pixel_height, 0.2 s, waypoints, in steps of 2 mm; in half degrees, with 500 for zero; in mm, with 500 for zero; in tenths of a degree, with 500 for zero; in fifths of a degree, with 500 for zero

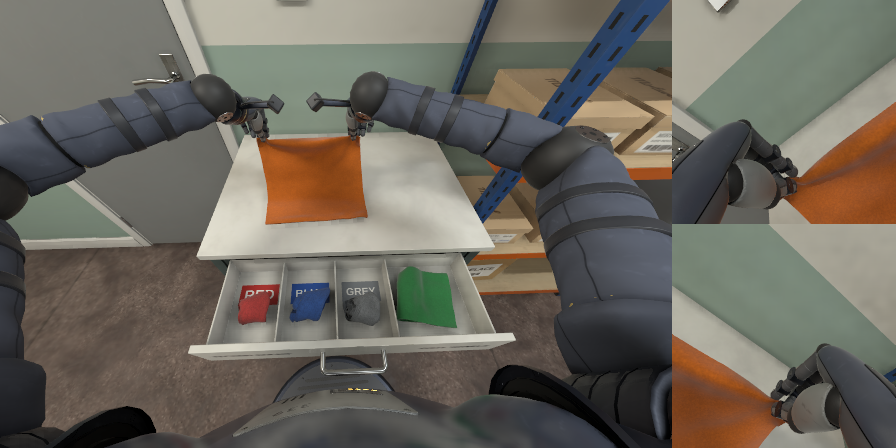R 47 332 576, 1 96 27, 0 -27 96, 0, tips 14 40 125, 21 54 127, 1 51 125, -12 47 122, -28 49 109. L -198 332 569, 0 96 28, -1 28 -96, 0, tips 14 -39 125, 22 -53 126, 1 -50 126, -13 -47 122, -28 -49 109. Base. Head -5 52. Camera 1309, 0 79 62, 100 0 0

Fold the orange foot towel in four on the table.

R351132484502500500500t506538480i498477489m503489494l500500500 L264133484502500500500t506461479i496524489m503510494r500500500l500501500 B500500500 E500500
